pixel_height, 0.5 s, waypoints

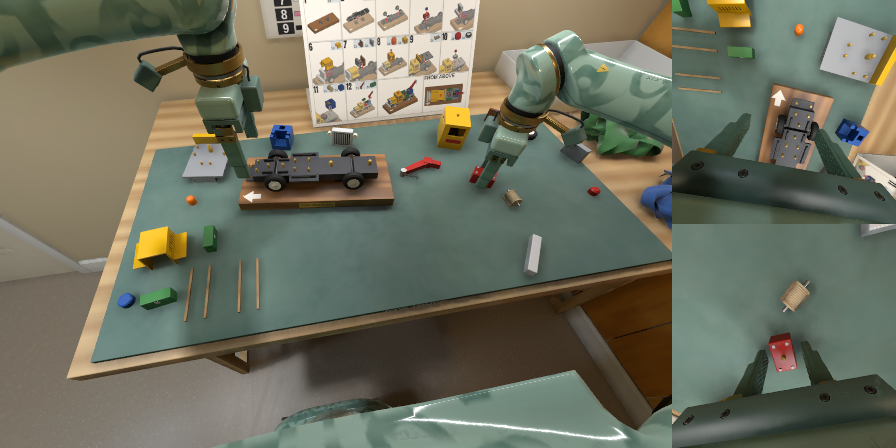R 308 404 411, 0 100 0, -46 0 -89, 46. L -148 300 362, 0 100 1, -4 -1 100, 89. Base. Head -10 55. Camera 436, 0 82 57, 100 0 0

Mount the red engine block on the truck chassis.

R484173032500499500454 L168200135499501499451 B500501500
